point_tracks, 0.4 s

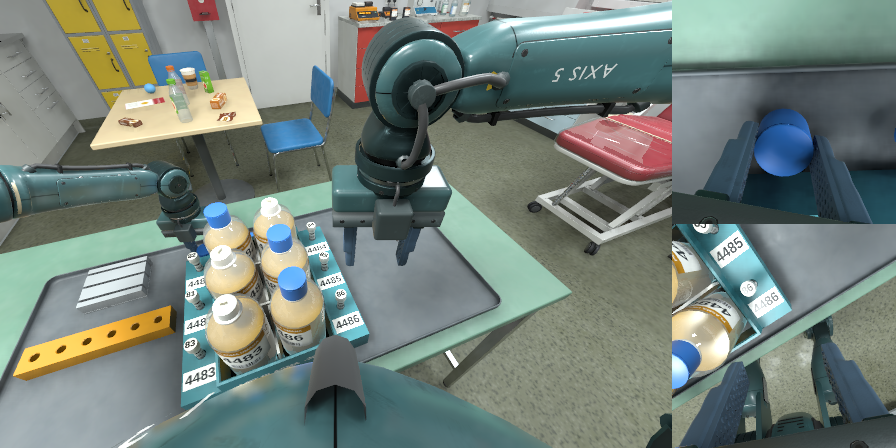R 52 39 338, 0 71 71, 100 0 1, 56. L -322 62 646, 0 71 71, 100 -7 7, 39. Base. Head 0 45. Camera 531, 0 -71 -71
0: (388.8, 175.9, 0.253)
1: (345.6, 253.6, 0.337)
2: (404.4, 253.3, 0.338)
10: (184.7, 212.6, 0.561)
11: (216.8, 247.4, 0.648)
12: (192.1, 249.2, 0.644)
base: (0.000, 0.000, 0.000)
head: (-0.001, 0.785)

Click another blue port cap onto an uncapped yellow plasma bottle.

10: (182.0, 207.6, 0.551)
11: (212.9, 243.8, 0.637)
12: (192.0, 245.3, 0.634)
